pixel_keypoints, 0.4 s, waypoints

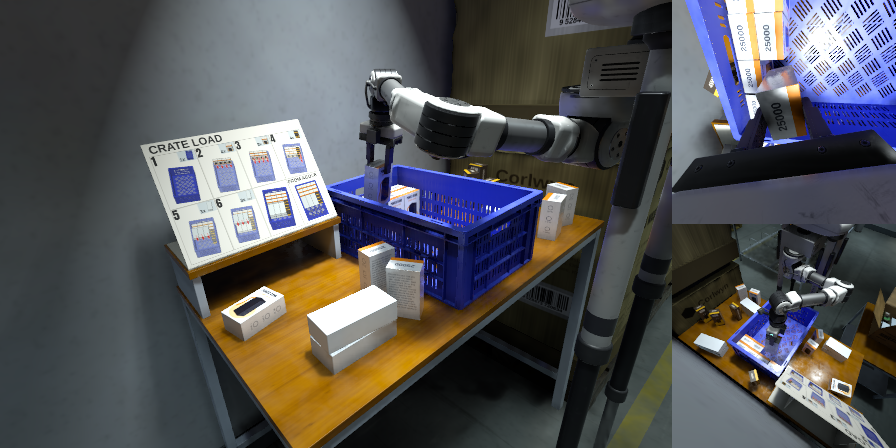R 121 -161 1019, 0 88 47, 77 30 -57, 47. Base. Camera 1327, -9 -92 -39

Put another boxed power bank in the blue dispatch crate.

R546406539537459538550469538 B499500500
